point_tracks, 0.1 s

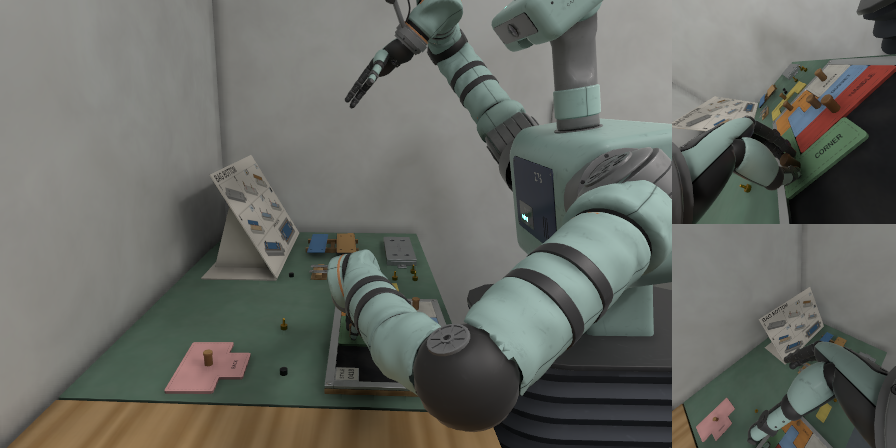R 45 -248 877, -54 79 -27, -33 10 94, 81, tips 13 -10 103, 18 89 104, 3 90 105. L 32 191 859, -3 89 46, 3 46 -89, 11, tips 12 -26 104, 20 -50 105, 5 -51 105. Base. Camera 433, 0 -97 -25
0: (392.4, 45.1, 0.910)
1: (370.3, 79.3, 0.830)
2: (349.6, 98.9, 0.925)
3: (0.013, -0.010, 0.103)
4: (0.018, 0.089, 0.104)
5: (0.003, 0.090, 0.105)
10: (356.4, 272.9, 0.803)
11: (353.3, 333.9, 0.845)
12: (352.2, 322.5, 0.873)
13: (0.012, -0.026, 0.104)
14: (0.020, -0.050, 0.105)
15: (0.005, -0.051, 0.105)
base: (0.000, 0.000, 0.000)

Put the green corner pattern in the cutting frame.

0: (392.5, 45.0, 0.910)
1: (370.4, 79.2, 0.830)
2: (349.7, 98.8, 0.925)
10: (356.4, 272.9, 0.803)
11: (353.6, 335.9, 0.840)
12: (352.0, 320.5, 0.878)
13: (0.012, -0.018, 0.104)
14: (0.020, -0.059, 0.105)
15: (0.005, -0.060, 0.105)
